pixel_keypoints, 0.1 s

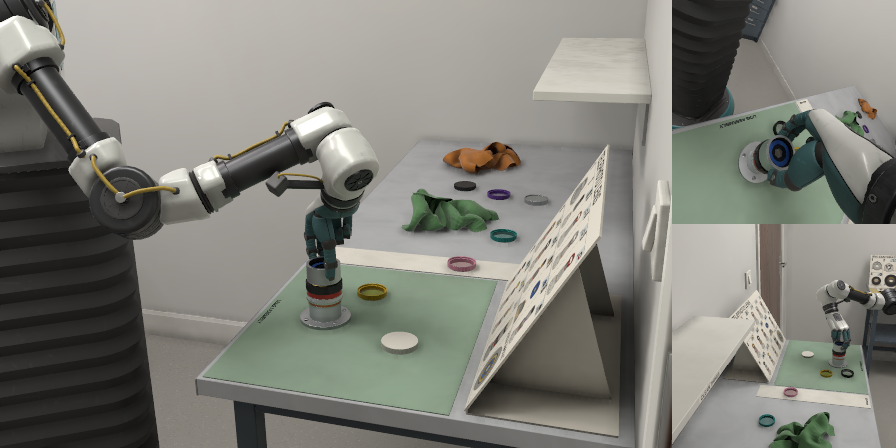R -19 63 1295, 3 94 35, -28 -33 90, 52, tips 15 12 124, 24 79 125, 6 78 126, -10 40 66, -22 39 60. Base. Camera 604, -3 -94 -34

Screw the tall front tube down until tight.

R484451500492566505482548494t501513499i499496500m500496499r500500497l501500498 B500500500
